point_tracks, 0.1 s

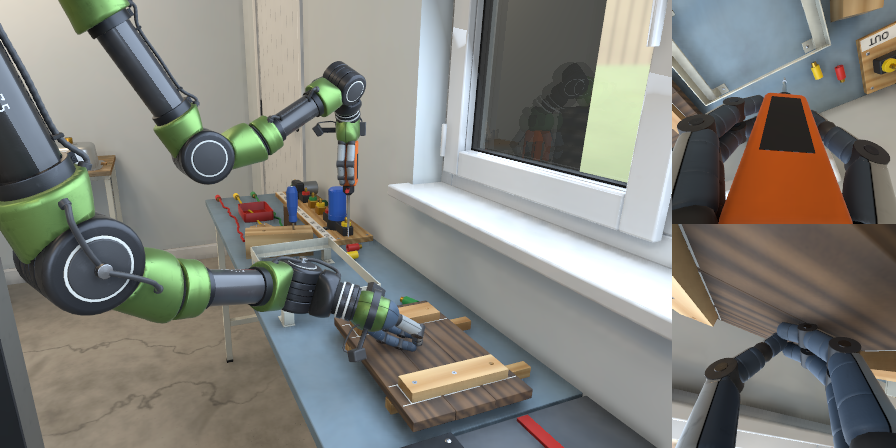R 135 203 838, 68 52 52, -67 17 72, 0, tips 0 -6 144, 12 2 144, -12 5 145. L 30 -117 1177, 1 95 32, 16 -32 93, 35, tips 0 27 144, 12 -26 146, -12 -26 146. Base. Camera 511, 0 -95 -31
0: (367.9, 309.8, 0.776)
1: (416.6, 338.9, 0.831)
2: (407.6, 338.8, 0.845)
3: (0.000, -0.006, 0.144)
4: (0.012, 0.002, 0.144)
5: (-0.012, 0.005, 0.145)
10: (347.3, 126.3, 1.138)
11: (348.9, 173.1, 1.203)
12: (345.8, 178.1, 1.151)
13: (0.000, 0.027, 0.144)
14: (0.012, -0.026, 0.146)
15: (-0.012, -0.026, 0.146)
base: (0.000, 0.000, 0.000)

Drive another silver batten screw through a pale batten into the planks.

0: (367.8, 311.1, 0.776)
1: (416.4, 340.2, 0.831)
2: (407.4, 340.1, 0.846)
3: (0.000, -0.004, 0.143)
4: (0.012, 0.007, 0.146)
5: (-0.012, 0.004, 0.146)
10: (364.8, 130.7, 1.075)
11: (365.5, 180.9, 1.131)
12: (362.3, 184.8, 1.094)
13: (0.000, -0.008, 0.128)
14: (0.012, 0.003, 0.136)
15: (-0.012, 0.002, 0.136)
